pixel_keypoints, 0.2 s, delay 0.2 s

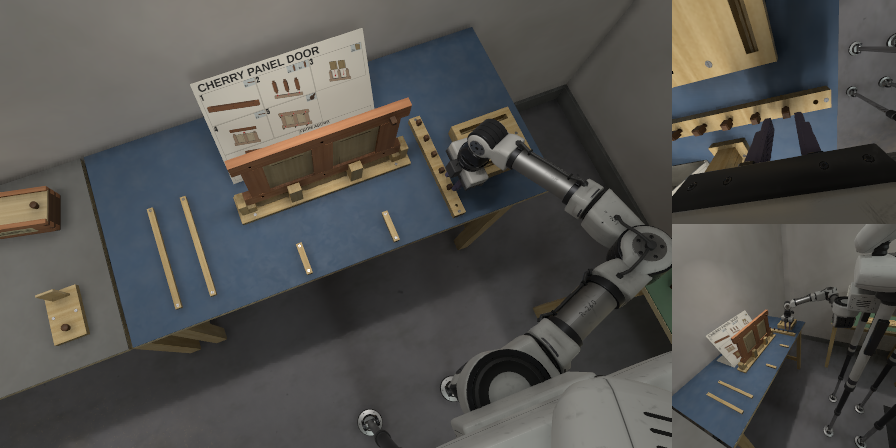R 299 -112 1233, -9 31 95, 36 90 -25, 30. Base. Camera 1228, 0 -28 -96

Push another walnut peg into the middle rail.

R630409514611425513619451513 B500500500
